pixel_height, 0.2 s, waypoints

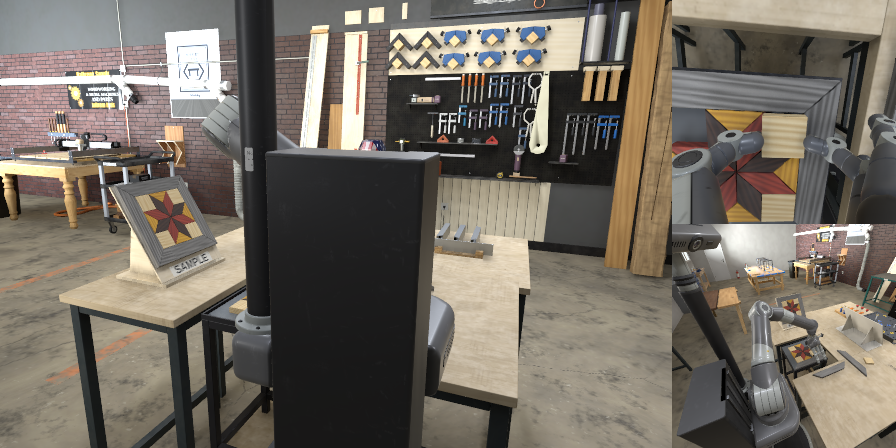R -77 500 1240, 10 99 12, 93 -5 -37, 48, tips 0 -37 159, 30 112 166, 0 34 161, -30 112 166. Base. Camera 543, 0 24 97, 100 -1 0

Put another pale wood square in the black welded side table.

R308287039500500500498t500501500i500499501m500499500r500499501 B500500500
